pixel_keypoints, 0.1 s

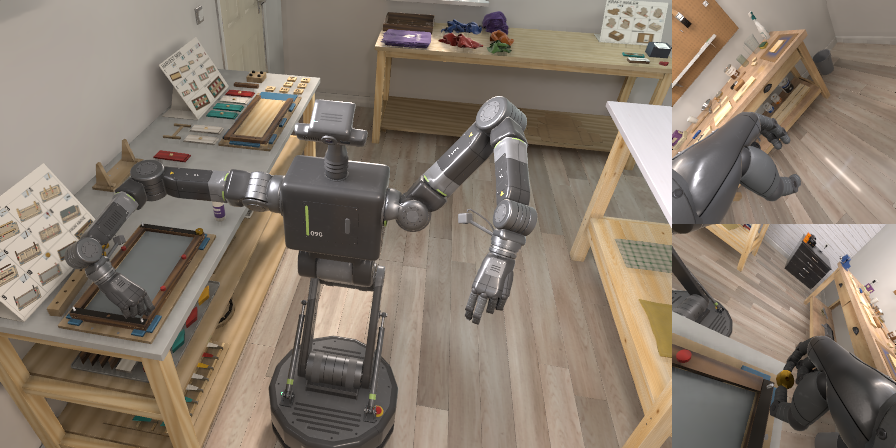R -539 245 1363, -1 79 61, 93 23 -29, 10, tips 18 29 106, 18 64 109, 7 45 63, -10 38 58, -21 40 52. L 323 192 1136, -2 79 62, 48 -54 69, 46, tips 15 -16 124, 24 -77 125, 6 -77 125, -10 -40 66, -22 -39 60. Base. Camera 1119, 1 -79 -62

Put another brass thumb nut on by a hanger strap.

R294587503301632502307636504t500502498i500495498m500500500r500500500l500500500 L650566500643609502635640498t500500500i500501500m500500500r500500500l500500499 B500500500
